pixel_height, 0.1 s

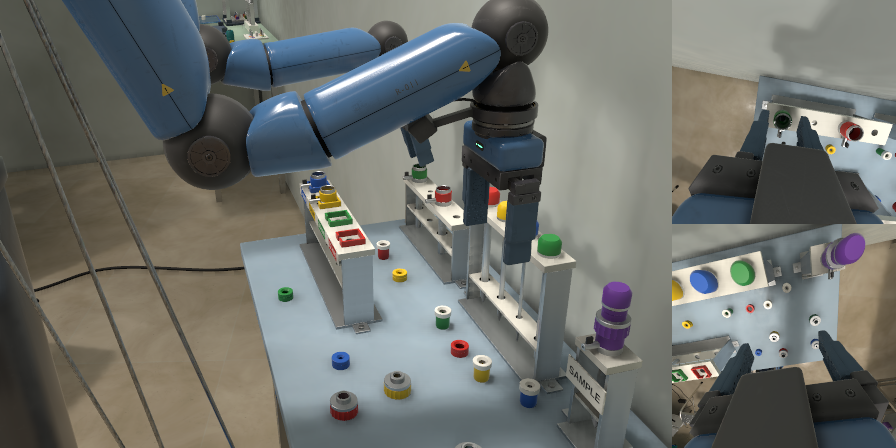R 169 336 672, 0 100 0, 24 0 -97, 94. L 144 418 1184, 29 95 7, 24 0 -97, 42. Base. Camera 584, -2 43 90, 100 4 0

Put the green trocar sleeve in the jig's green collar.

R494231248 L420155162 B500500500
